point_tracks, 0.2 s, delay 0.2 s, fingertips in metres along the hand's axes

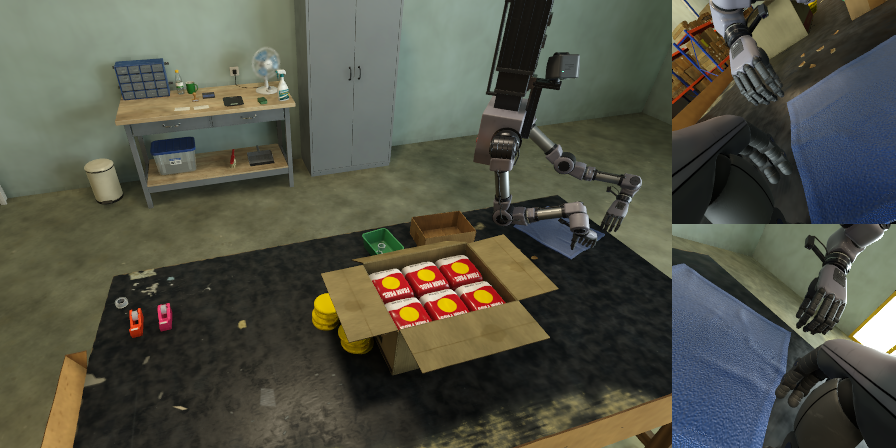R 1135 97 2047, 5 75 66, 85 -38 37, 48, tips 15 15 124, 23 78 126, 5 78 125, -14 79 122, -35 79 110. L 1343 9 2169, -8 85 53, 67 -34 65, 48, tips 15 -15 124, 23 -78 126, 5 -78 125, -14 -78 122, -35 -79 110. Base. Camera 1340, 0 -81 -59
0: (584.9, 224.6, 1.968)
1: (571.7, 246.5, 2.035)
2: (581.1, 240.8, 2.059)
3 thumb: (0.015, 0.015, 0.124)
4 index: (0.023, 0.078, 0.126)
5 middle: (0.005, 0.078, 0.125)
6 ring: (-0.014, 0.079, 0.122)
7 little: (-0.035, 0.079, 0.110)
10: (614.7, 203.9, 2.106)
11: (606.4, 222.5, 2.192)
12: (602.7, 227.2, 2.147)
13 thumb: (0.015, -0.015, 0.124)
14 index: (0.023, -0.078, 0.126)
15 middle: (0.005, -0.078, 0.125)
16 ring: (-0.014, -0.078, 0.122)
17 little: (-0.035, -0.079, 0.110)
base: (0.000, 0.000, 0.000)

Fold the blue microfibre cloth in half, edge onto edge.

0: (581.7, 232.1, 2.004)
1: (568.1, 253.8, 2.067)
2: (577.2, 248.7, 2.094)
3 thumb: (0.015, 0.016, 0.124)
7 little: (-0.034, 0.079, 0.110)
10: (608.7, 212.8, 2.131)
11: (601.4, 230.2, 2.219)
12: (597.4, 235.6, 2.176)
13 thumb: (0.015, -0.015, 0.125)
17 little: (-0.034, -0.079, 0.110)
